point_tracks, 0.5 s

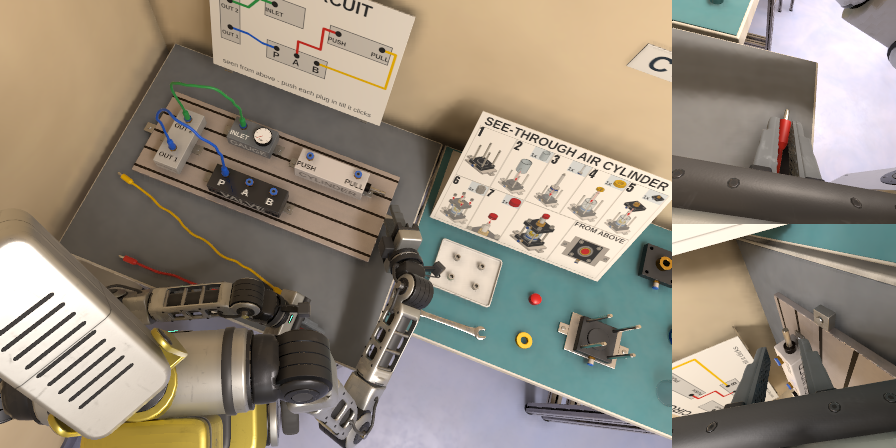R 126 -16 1179, -13 -71 69, -23 70 68, 33. L -42 243 1146, 62 48 62, -38 87 -30, 12. Base. Camera 1182, 6 -30 -95
0: (402.9, 256.1, 1.096)
1: (394.7, 207.3, 1.161)
2: (387.7, 224.0, 1.197)
10: (277.9, 313.2, 1.072)
11: (312.8, 340.8, 1.142)
12: (318.5, 327.0, 1.151)
base: (0.000, 0.000, 0.000)

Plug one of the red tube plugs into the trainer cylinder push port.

0: (403.0, 256.1, 1.096)
1: (394.8, 207.3, 1.161)
2: (387.7, 224.0, 1.196)
10: (277.0, 312.0, 1.042)
11: (313.4, 334.6, 1.119)
12: (317.4, 326.0, 1.123)
